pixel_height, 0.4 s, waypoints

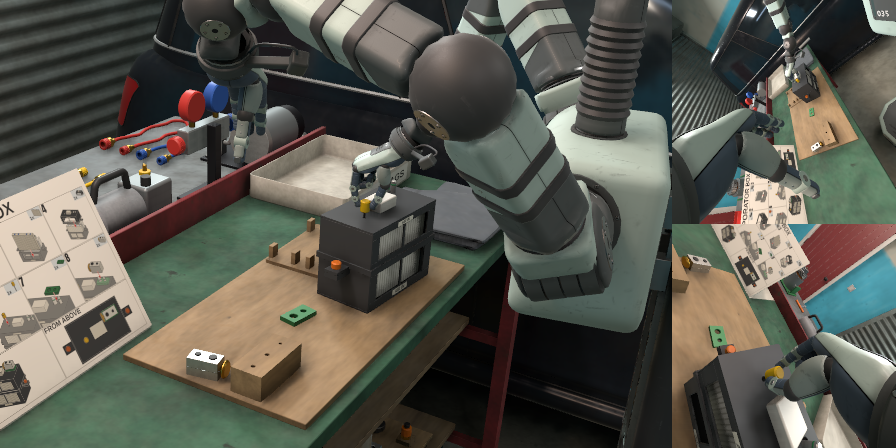R 89 654 1556, -8 100 2, -99 -9 12, 7, tips 13 25 104, 13 51 106, 5 38 53, -8 36 47. L -82 367 1039, 0 100 1, -12 1 -99, 81, tips 13 10 103, 18 -89 104, 3 -89 105, -11 -90 102. Camera 859, 2 41 91, 100 -6 0

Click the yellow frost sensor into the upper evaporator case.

R364206196500500500493t500508498i501492497m500500500r500500500 L247139492
